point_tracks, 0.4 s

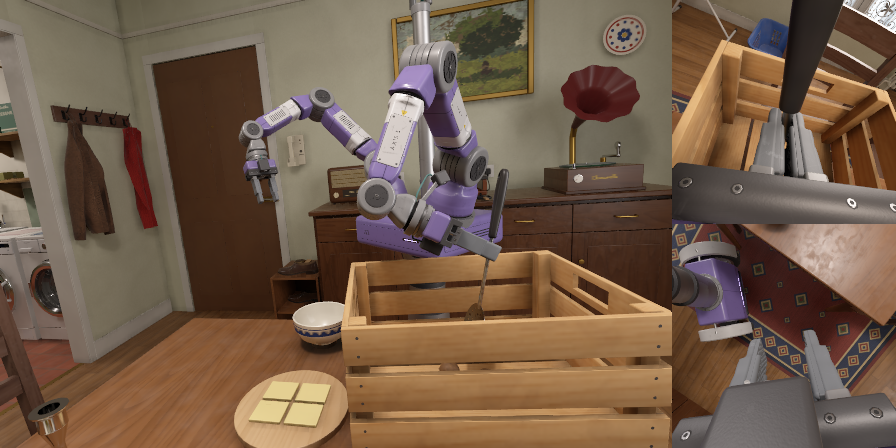R -215 -81 1083, 28 95 -16, -84 17 -51, 40. L 274 48 611, 90 42 -10, -13 3 -99, 8. Camera 418, -9 -98 -17
0: (257.7, 162.6, 1.102)
1: (276.0, 196.2, 1.099)
2: (258.0, 198.7, 1.068)
10: (426.1, 222.1, 0.623)
11: (491.3, 250.9, 0.597)
12: (486.2, 249.1, 0.625)

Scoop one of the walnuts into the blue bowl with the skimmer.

10: (424.6, 238.6, 0.628)
11: (488.3, 267.5, 0.606)
12: (484.8, 265.8, 0.626)
